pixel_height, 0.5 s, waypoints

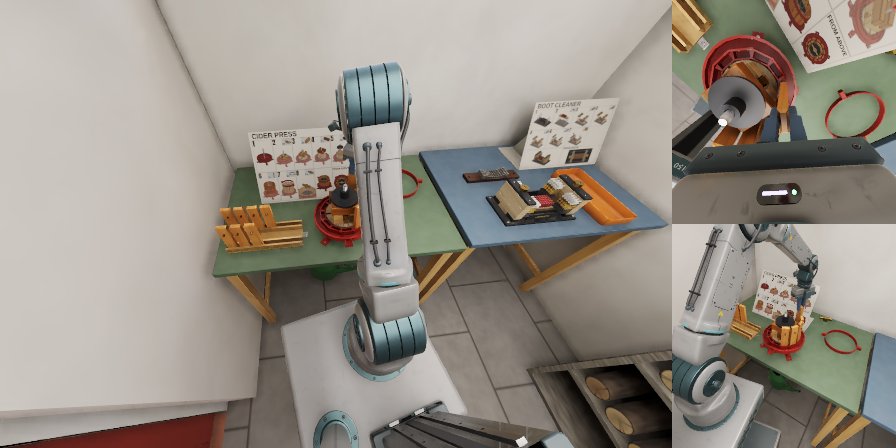R 65 541 662, 0 100 1, 40 -1 92, 13. Base. Camera 763, 0 80 60, 100 0 0

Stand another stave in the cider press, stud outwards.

R353169218500500500487 B500500500
